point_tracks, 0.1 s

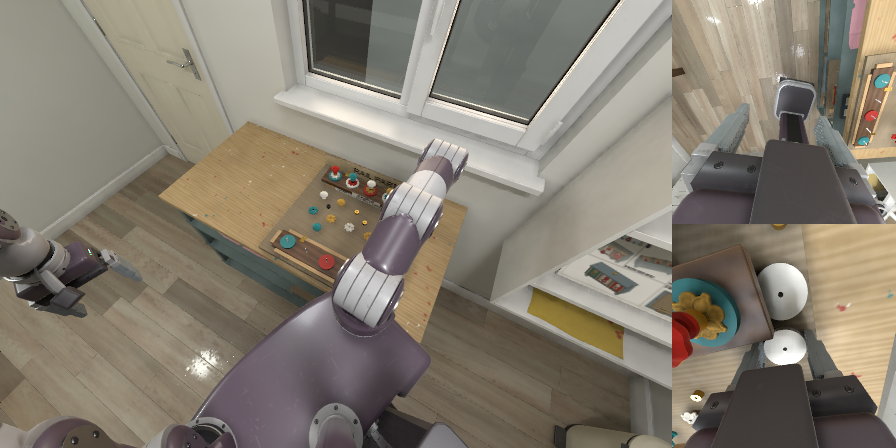R 308 17 1003, 2 50 86, 84 46 -29, 57. L -452 133 500, 0 54 84, 74 -57 37, 94. Base. Head -43 57. Camera 887, 0 -54 -84
0: (420.6, 210.8, 0.899)
1: (403.6, 222.9, 1.014)
2: (421.6, 231.9, 0.991)
10: (48.5, 266.1, 0.399)
11: (136.0, 271.7, 0.520)
12: (74.4, 310.3, 0.479)
base: (0.000, 0.000, 0.000)
head: (-0.745, 1.001)

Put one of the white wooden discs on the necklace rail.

0: (421.2, 210.1, 0.894)
1: (405.0, 222.5, 1.008)
2: (421.1, 230.7, 0.988)
10: (48.5, 266.2, 0.398)
11: (136.0, 271.7, 0.520)
12: (74.5, 310.3, 0.479)
